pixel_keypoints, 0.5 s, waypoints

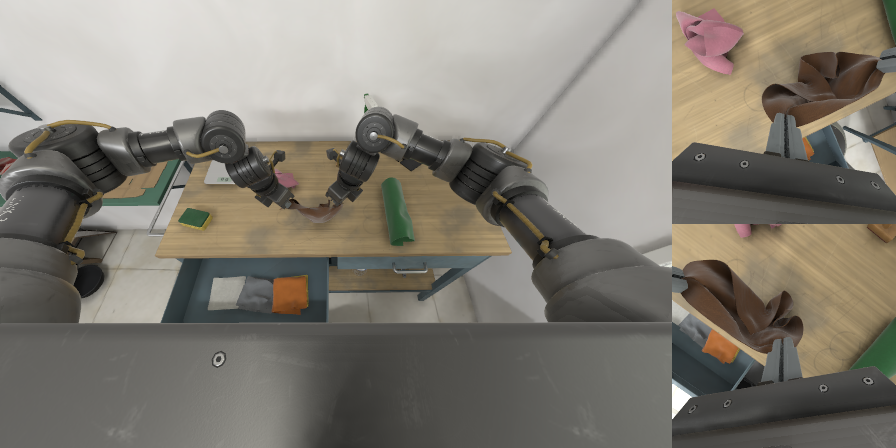R 6 -75 702, -22 32 92, 65 -65 39, 2. L -155 -65 692, 18 29 94, 79 53 -32, 3. Base. Head 0 59. Camera 1573, 0 -52 -86

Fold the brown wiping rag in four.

R512415366501452391503449386 L422415377447455392440447399
